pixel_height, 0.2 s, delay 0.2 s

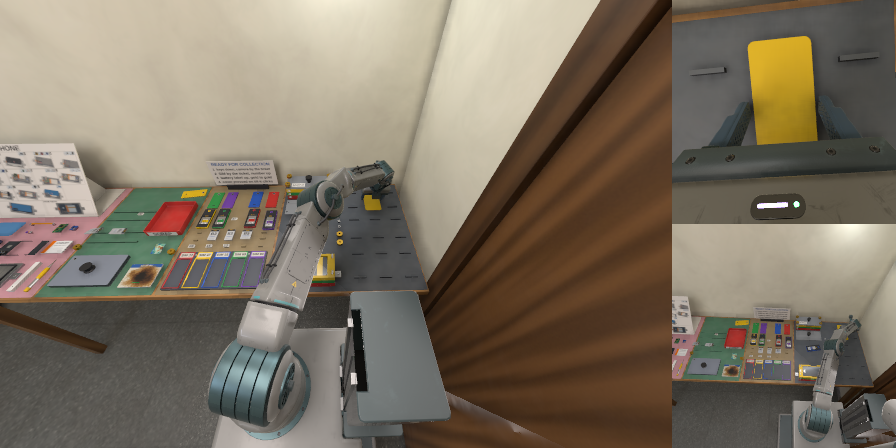R 166 680 794, -2 90 44, 100 1 2, 78. Base. Head -91 47. Camera 703, 0 74 68, 100 0 0

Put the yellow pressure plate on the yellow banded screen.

R371196022 B500500500 E500500
